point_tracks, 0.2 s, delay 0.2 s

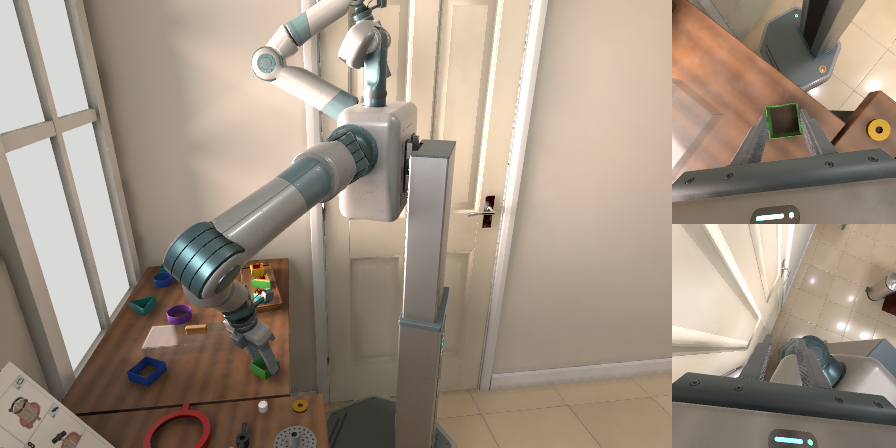R 158 -505 1427, 40 78 47, 34 35 -87, 41. L -192 379 1156, 20 79 58, 79 22 -57, 53. Base. Camera 807, -2 -93 -38
0: (369.1, 37.0, 1.370)
1: (378.3, 72.0, 1.454)
2: (386.3, 72.8, 1.400)
10: (250.4, 334.3, 1.086)
11: (273.9, 368.1, 1.135)
12: (255.1, 357.3, 1.177)
base: (0.000, 0.000, 0.000)

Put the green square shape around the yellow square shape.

0: (369.5, 36.9, 1.370)
1: (378.5, 72.0, 1.453)
2: (386.6, 72.8, 1.400)
10: (247.6, 309.8, 1.086)
11: (270.8, 344.9, 1.134)
12: (253.7, 334.8, 1.176)
